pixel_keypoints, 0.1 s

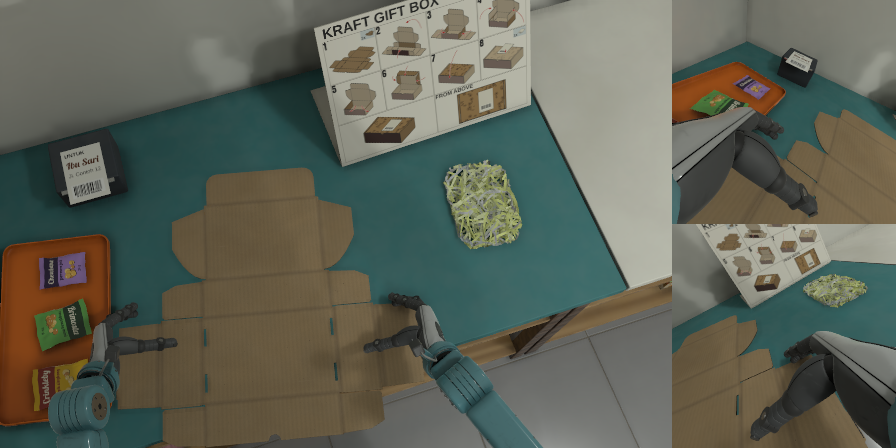R 85 178 1330, -80 4 60, 43 -67 61, 96, tips 15 -12 123, 21 106 124, 4 107 125. L -326 179 1295, 67 -22 71, 72 42 -55, 96, tips 15 12 123, 21 -106 124, 4 -106 126. Base. Camera 1338, 0 -38 -93

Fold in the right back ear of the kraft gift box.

R604650502533682501558611502t500500500m498499500 L261698519339687521300637517t500500500m500500500 B500500500
